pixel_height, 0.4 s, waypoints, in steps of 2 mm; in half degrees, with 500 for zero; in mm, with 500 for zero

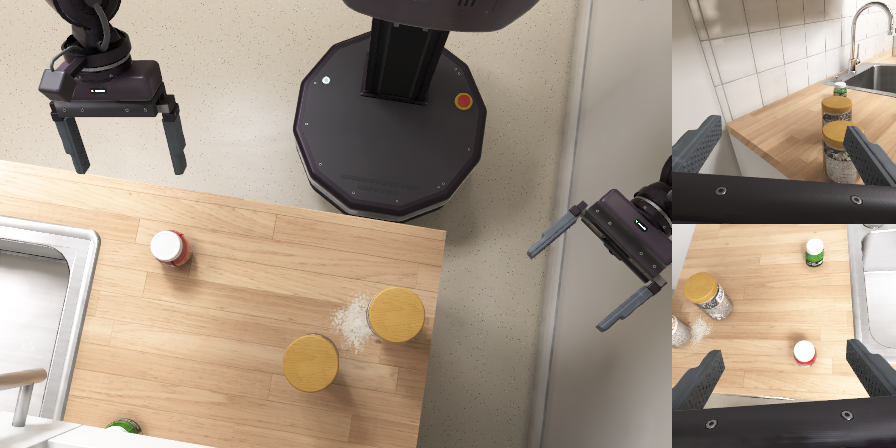R -251 773 185, 4 73 -68, -100 8 3, 110. L 287 830 41, -77 7 -64, -61 21 76, 110. Camera 1981, -1 99 14, 100 1 0

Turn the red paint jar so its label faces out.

R136198539489448503478 L570284575500500500500
